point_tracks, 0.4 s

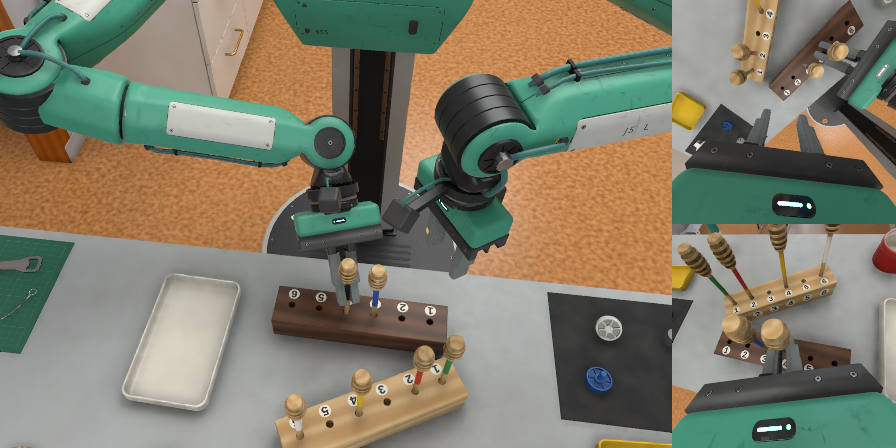R 16 97 795, 15 98 15, -98 16 -13, 7. L 133 34 693, 0 59 80, -44 -72 53, 40. Camera 786, 0 -61 -80
0: (334.0, 207.8, 0.778)
1: (356.3, 292.0, 0.797)
2: (337.1, 295.6, 0.794)
10: (464.1, 187.2, 0.597)
11: (433.0, 233.6, 0.709)
12: (460.3, 270.9, 0.678)

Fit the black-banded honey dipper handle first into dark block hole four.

0: (334.0, 211.3, 0.783)
1: (353.8, 295.2, 0.802)
2: (339.6, 297.9, 0.800)
10: (464.3, 187.3, 0.597)
11: (433.1, 233.7, 0.709)
12: (460.4, 270.9, 0.678)
